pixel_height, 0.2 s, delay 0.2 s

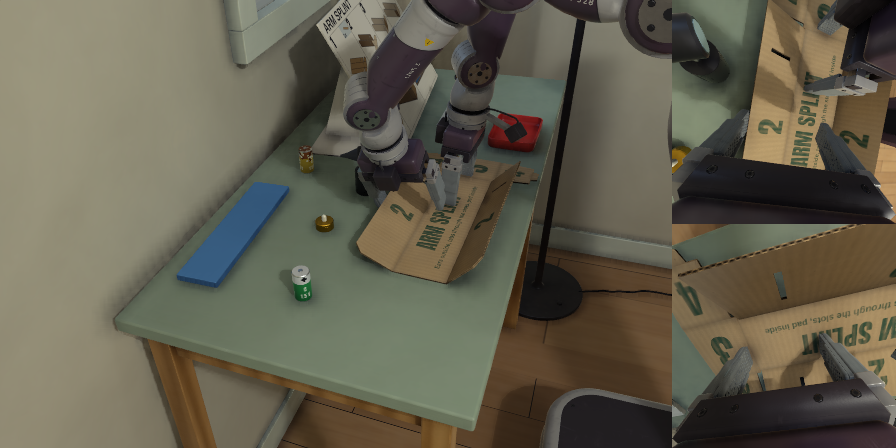R 180 605 955, -7 100 4, -44 0 -90, 93. L 86 575 867, 29 92 28, 90 -16 -40, 94. Base. Camera 620, -4 58 81, 100 6 0

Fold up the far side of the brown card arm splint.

R456187003503501499501 L426188069502501503500 B500500500
